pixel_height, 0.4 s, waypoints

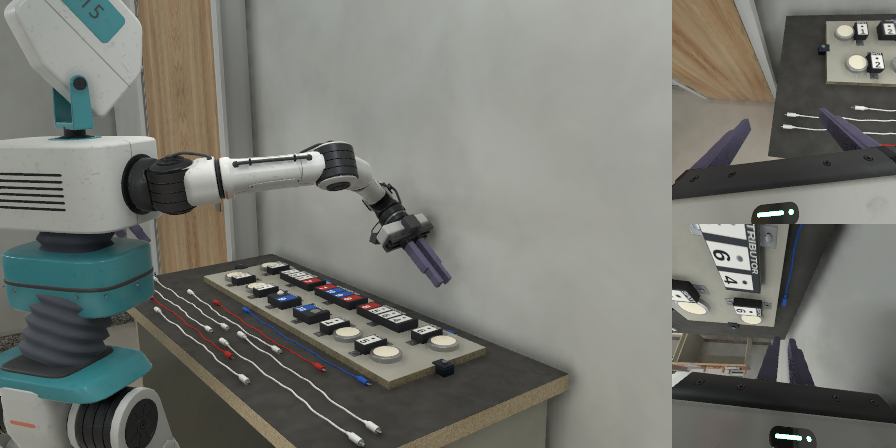R 225 425 1372, 51 65 -56, 79 -10 60, 15. L -611 410 1819, 39 82 42, 73 0 -68, 128. Base. Camera 554, -1 21 98, 100 3 0

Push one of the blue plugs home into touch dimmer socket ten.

R449309058485488502500 L132236143
